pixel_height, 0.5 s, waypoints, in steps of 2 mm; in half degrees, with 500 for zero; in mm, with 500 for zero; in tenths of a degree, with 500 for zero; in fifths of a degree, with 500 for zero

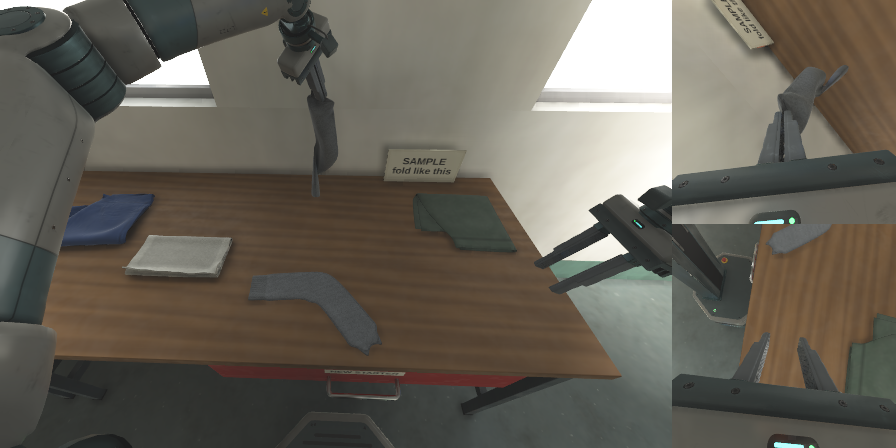R 427 428 269, -42 91 1, 4 0 100, 46. L -41 238 706, 17 81 56, -54 55 -64, 3. Base. Head 2 46. Camera 1448, 0 72 69, 100 0 0

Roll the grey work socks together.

R551274510 L336087600512538508497 B500500500 E501500
